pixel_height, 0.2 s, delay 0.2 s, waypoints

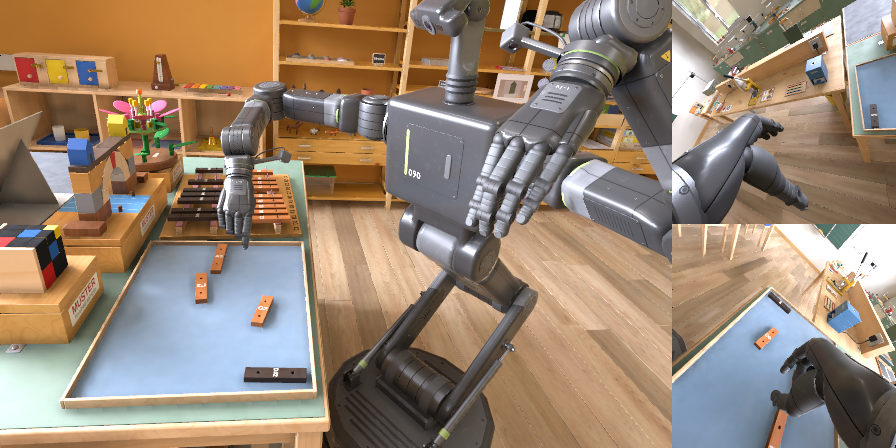R -173 475 867, 0 100 1, 11 1 -99, 16, tips 15 25 124, 16 69 125, 6 43 74, -10 40 66, -22 39 59. L 206 183 446, 0 100 0, 76 0 65, 96, tips 15 12 123, 21 -106 124, 4 -106 125, -13 -107 122, -28 -104 102. Base. Camera 586, 3 44 90, 100 -7 0

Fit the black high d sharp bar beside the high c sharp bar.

R246264109499501500501t500500501i500498501m500500500r500500500l500500500 L507205403 B500500500
